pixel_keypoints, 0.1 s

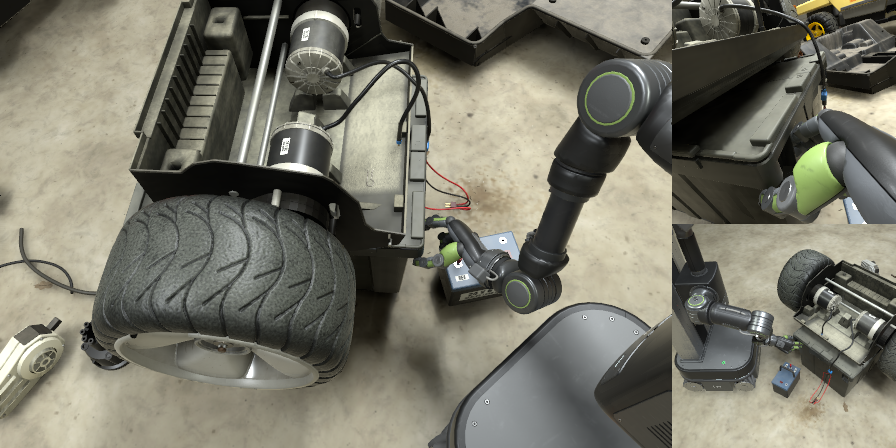R 151 37 941, -78 22 58, 9 -88 46, 53, tips 15 19 113, 24 90 112, 7 86 114, -12 46 63, -26 44 57. Camera 1119, -10 -47 -88

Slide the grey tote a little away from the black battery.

R645506500582550504582508495t506545480i500475500m499474494r500500498l501500499
